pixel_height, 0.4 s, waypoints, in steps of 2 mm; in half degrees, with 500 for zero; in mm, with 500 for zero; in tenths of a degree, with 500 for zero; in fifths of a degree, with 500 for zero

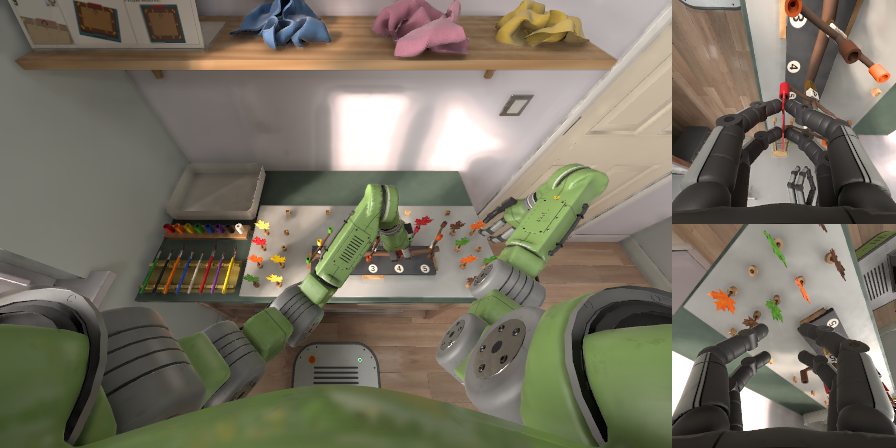R 502 626 384, -17 98 13, -59 0 -81, 34, tips 19 -25 146, 18 25 147, -18 25 146, -18 -25 146. L 198 615 301, 41 91 -1, 1 1 100, 0, tips 19 7 146, 18 -9 146, -18 -8 146, -18 8 146. Base. Head 0 57. Camera 1650, 0 84 54, 100 0 0

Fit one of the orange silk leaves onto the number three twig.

R489228512500500500501t500500500i500500500m500500500r500500500 L401250517500500500522t500514500i500488500m500487500r500513500 B500500500 E500500
